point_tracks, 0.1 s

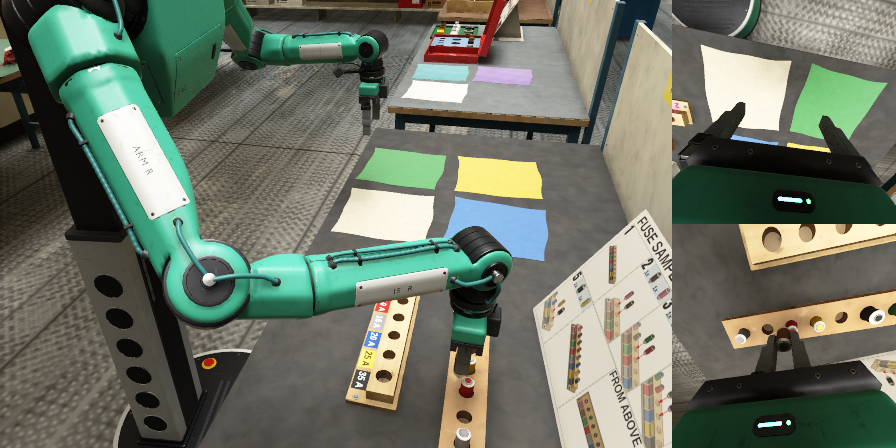R 207 223 831, 3 84 54, 27 -53 81, 20. L 100 -284 1430, 3 84 54, 27 -53 81, 110. Base. Camera 1555, -3 -84 -54
0: (470.4, 304.0, 0.766)
1: (461.1, 369.0, 0.814)
2: (462.7, 350.5, 0.847)
10: (370.8, 79.2, 1.365)
11: (375.4, 113.6, 1.482)
12: (365.4, 130.5, 1.377)
base: (0.000, 0.000, 0.000)

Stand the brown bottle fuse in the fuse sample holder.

0: (462.4, 287.1, 0.798)
1: (453.9, 349.4, 0.849)
2: (455.5, 334.3, 0.878)
10: (370.7, 79.2, 1.365)
11: (375.4, 113.6, 1.482)
12: (365.3, 130.5, 1.377)
